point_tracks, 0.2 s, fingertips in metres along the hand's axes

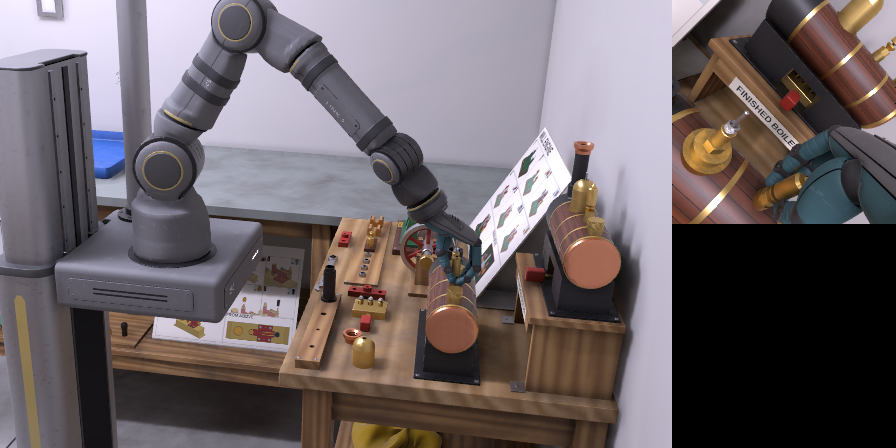R 191 84 1223, -4 94 34, 99 9 -14, 0, tips 4 34 101, 20 49 105, 4 46 105. Base. Camera 636, 4 -94 -34
0: (462.1, 204.2, 1.182)
1: (448.3, 274.9, 1.225)
2: (461.3, 276.2, 1.222)
3 thumb: (0.004, 0.034, 0.101)
4 index: (0.020, 0.049, 0.105)
5 middle: (0.004, 0.046, 0.105)
base: (0.000, 0.000, 0.000)

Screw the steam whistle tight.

0: (462.3, 203.8, 1.183)
1: (444.7, 274.0, 1.227)
2: (464.9, 276.1, 1.222)
3 thumb: (0.007, 0.026, 0.102)
4 index: (0.019, 0.056, 0.105)
5 middle: (0.004, 0.054, 0.105)
